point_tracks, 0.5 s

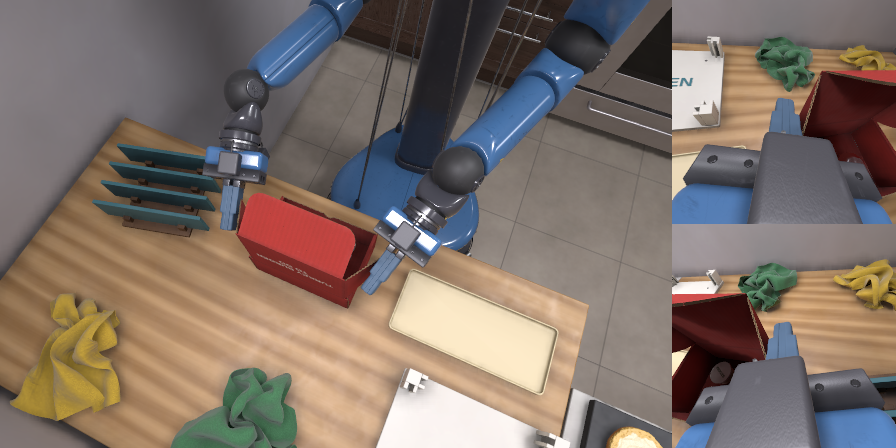R -181 -1 695, -13 99 1, -99 -13 7, 0. L 56 98 652, -59 80 10, -76 -59 25, 0. Base. Camera 1675, -1 -37 -93
0: (237.4, 151.9, 0.695)
1: (233.7, 222.9, 0.695)
2: (222.3, 221.3, 0.696)
10: (416.2, 224.0, 0.640)
11: (365.2, 280.5, 0.654)
12: (375.1, 288.4, 0.649)
base: (0.000, 0.000, 0.000)

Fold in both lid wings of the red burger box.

0: (256.8, 152.9, 0.692)
1: (248.8, 223.8, 0.693)
2: (237.4, 221.5, 0.695)
10: (399.7, 210.2, 0.647)
11: (353.0, 269.4, 0.659)
12: (363.2, 276.6, 0.655)
